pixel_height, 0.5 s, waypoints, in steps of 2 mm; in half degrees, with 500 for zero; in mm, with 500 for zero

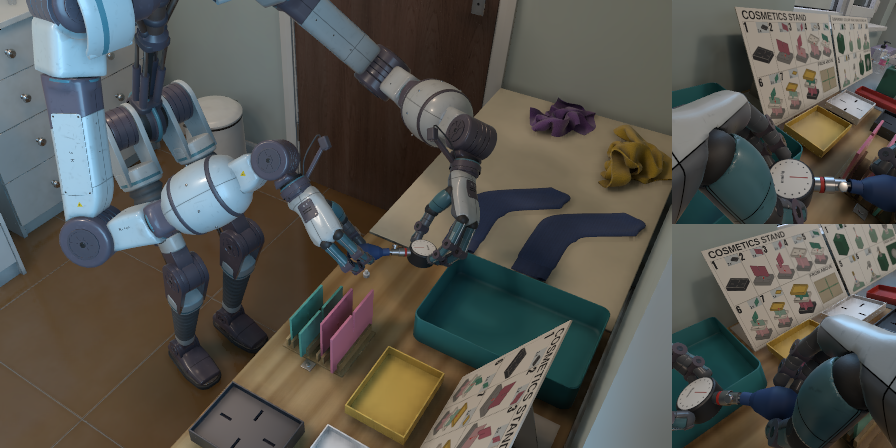R 48 906 970, 65 76 6, 8 0 -100, 36, tips 22 30 153, 34 87 155, 9 87 154. L 188 911 988, -59 76 -29, -42 3 91, 47, tips 24 -23 153, 30 -93 155, 6 -89 154. Camera 1769, 0 65 76, 100 0 0

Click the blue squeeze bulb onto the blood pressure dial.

R359249432500500500479t504535488i498483495m499483494 L427245429500500501484t503461489i499528492m501509497
